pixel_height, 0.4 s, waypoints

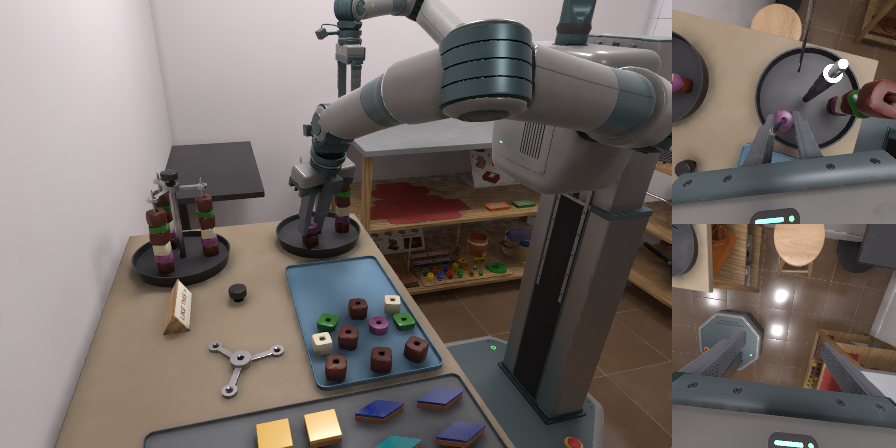R 38 259 1332, 0 100 0, -25 0 97, 128. L -53 435 869, -21 94 26, 79 0 62, 29. Base. Camera 496, 0 44 90, 100 -1 0

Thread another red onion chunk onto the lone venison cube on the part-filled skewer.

R347103237500500500500 L310233042500500499497 B500500500
